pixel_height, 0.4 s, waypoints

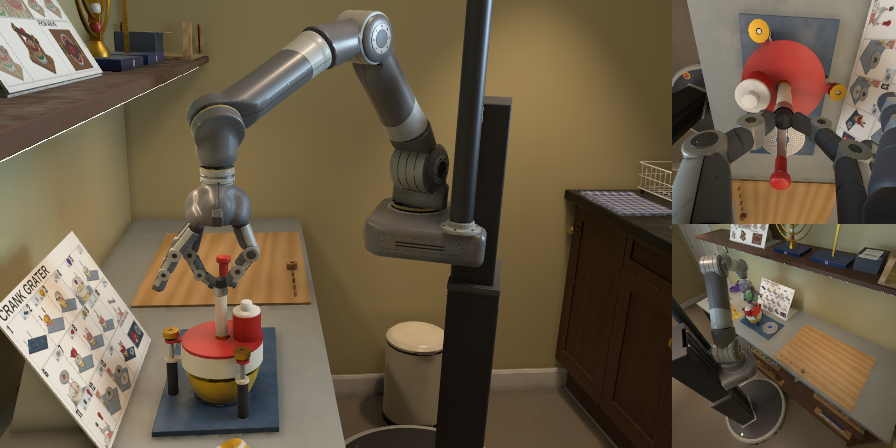R -200 423 1080, 0 100 0, -99 0 -11, 13, tips 0 -20 175, 30 105 172, 0 17 177, -30 103 172. Base. Camera 672, 1 28 96, 100 -3 0

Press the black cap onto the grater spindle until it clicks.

R219274254500499500487t500516494i500491504m500476489r500491504 B500500500
